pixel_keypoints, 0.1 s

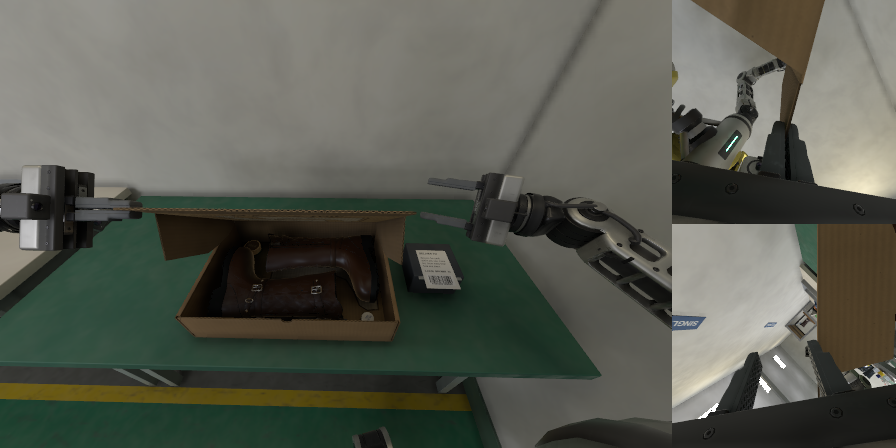R 171 -45 404, -93 -21 31, -16 97 17, 50. L -288 -20 311, 100 1 -1, 1 -100 1, 2. Base. Head -12 42. Camera 524, 0 -74 -67

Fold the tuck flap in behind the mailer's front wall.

R683483447607434413599498392 L209476502294469502294487503 B500500500
